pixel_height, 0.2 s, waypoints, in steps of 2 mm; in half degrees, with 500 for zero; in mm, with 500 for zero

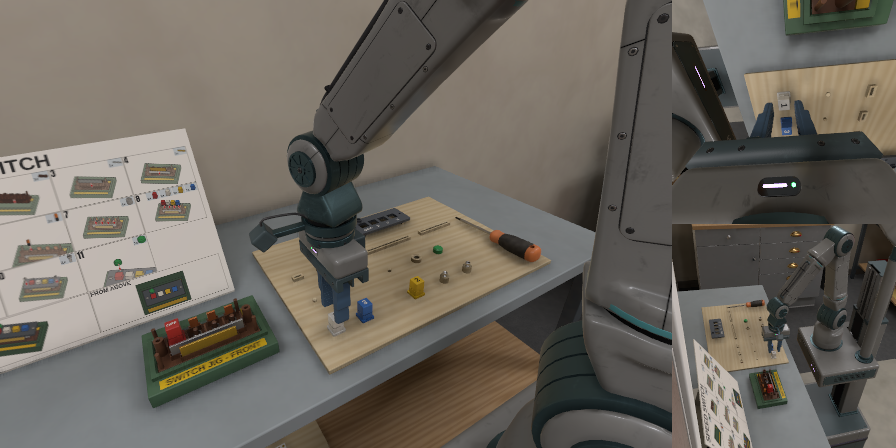R -17 362 396, 1 100 0, -49 0 87, 30. Camera 1270, -2 49 87, 100 4 0

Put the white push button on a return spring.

R334311448
